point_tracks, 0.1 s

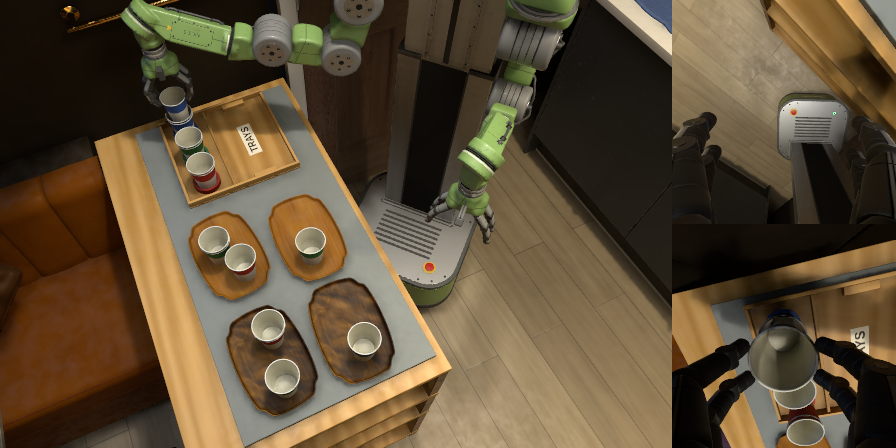R -450 -355 1501, 2 51 86, 97 -22 10, 63, tips 18 -41 147, 18 38 147, -18 38 147, -18 -39 147. L 304 -2 1342, 2 52 85, -91 -35 24, 126, tips 18 74 147, 18 -74 147, -18 -74 147, -18 74 147. Base. Camera 2048, -2 -52 -85
0: (158.2, 60.5, 1.398)
1: (156.2, 96.8, 1.497)
2: (186.4, 91.0, 1.506)
3: (0.018, -0.041, 0.147)
4: (0.018, 0.038, 0.147)
5: (-0.018, 0.038, 0.147)
6: (-0.018, -0.039, 0.147)
10: (467.8, 194.6, 1.240)
11: (430.6, 211.8, 1.360)
12: (487.6, 232.7, 1.325)
13: (0.018, 0.074, 0.147)
14: (0.018, -0.074, 0.147)
15: (-0.018, -0.074, 0.147)
16: (-0.018, 0.074, 0.147)
base: (0.000, 0.000, 0.000)

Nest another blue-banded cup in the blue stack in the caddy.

0: (162.2, 70.6, 1.427)
1: (160.4, 105.5, 1.526)
2: (189.0, 100.0, 1.535)
3: (0.018, -0.040, 0.147)
4: (0.018, 0.036, 0.147)
5: (-0.018, 0.036, 0.147)
6: (-0.018, -0.036, 0.147)
10: (467.9, 194.8, 1.240)
11: (430.7, 212.0, 1.360)
12: (487.7, 232.9, 1.325)
